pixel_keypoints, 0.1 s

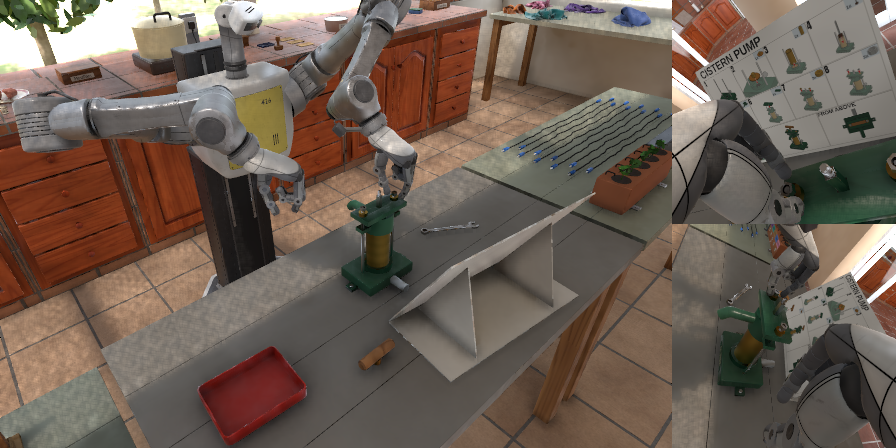R -105 -35 935, 3 82 57, 98 -13 13, 12, tips 15 31 135, 17 71 136, 7 47 80, -11 43 71. L 136 -77 1055, 4 81 58, -86 -27 43, 9, tips 16 -33 134, 17 -70 135, 7 -47 73, -11 -43 67. Base. Camera 765, -3 -82 -57

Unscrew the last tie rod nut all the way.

R443395500443475501455472500t500500500i500500500m500500500r500500500 L559380502552446507561455494t500501501i500500500m500500504r500500503 B500500500
